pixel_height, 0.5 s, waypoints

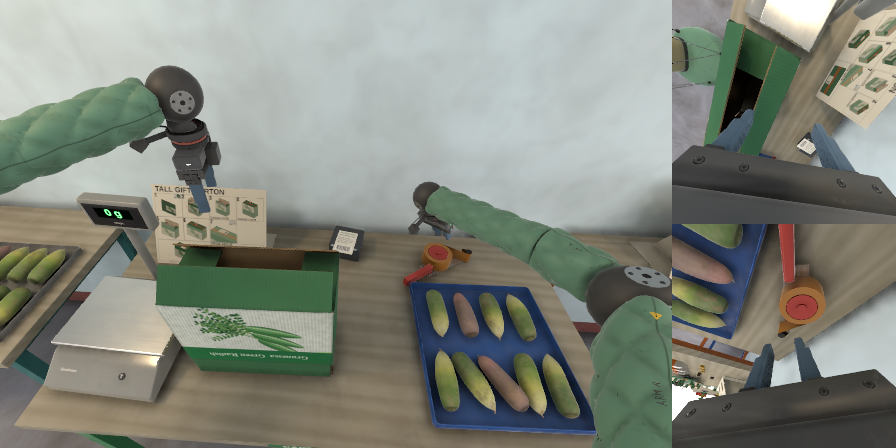R 382 715 739, 48 87 15, -61 21 76, 30. L -268 399 525, 0 100 0, -14 0 99, 80. Base. Camera 915, 2 68 74, 100 -2 0

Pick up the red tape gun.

R435246151488520559535 L207193516 B500500500
